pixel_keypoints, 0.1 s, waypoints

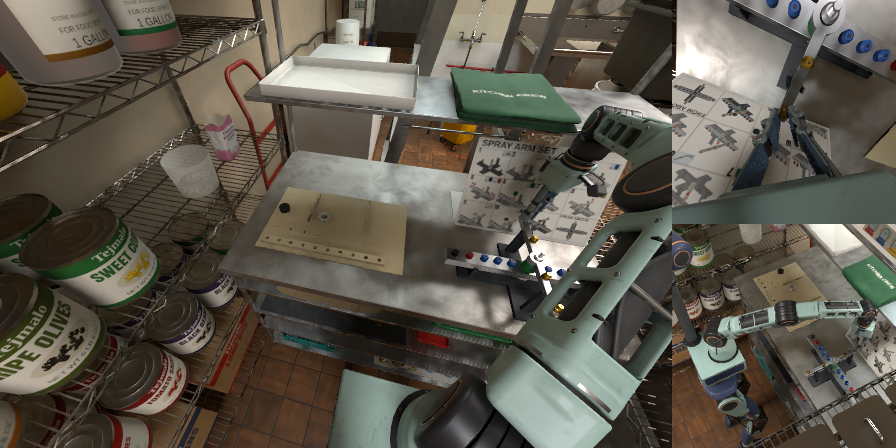R 577 -31 740, 0 64 77, -91 31 -26, 16. Base. Camera 677, 0 -66 -75

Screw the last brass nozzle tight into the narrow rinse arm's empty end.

R719437499696483492688483506 B500501500
